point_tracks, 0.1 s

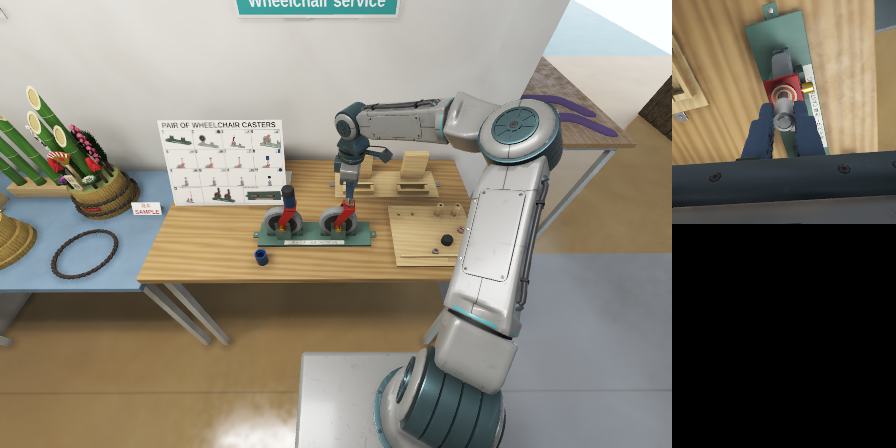R 41 -95 843, 0 63 78, -17 77 -62, 17. Base. Head 0 51. Camera 799, 0 -63 -78
0: (351.0, 156.9, 0.750)
1: (350.2, 185.8, 0.855)
2: (348.4, 194.7, 0.832)
base: (0.000, 0.000, 0.000)
head: (0.000, 0.890)

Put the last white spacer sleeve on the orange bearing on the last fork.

0: (350.7, 162.7, 0.765)
1: (349.5, 192.4, 0.864)
2: (348.5, 197.2, 0.852)
